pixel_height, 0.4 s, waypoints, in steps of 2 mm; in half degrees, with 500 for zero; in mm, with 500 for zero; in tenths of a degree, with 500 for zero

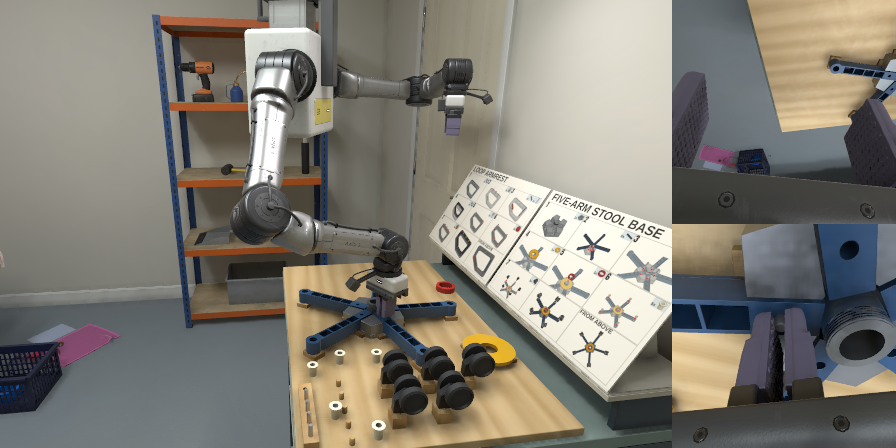R 130 511 939, 1 100 1, -63 0 77, 6. L 362 94 1327, 0 100 0, -20 0 -98, 94. Base. Camera 1406, 0 29 96, 100 -1 0

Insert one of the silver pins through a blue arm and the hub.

R385310446500500500514 L451129656 B500500500
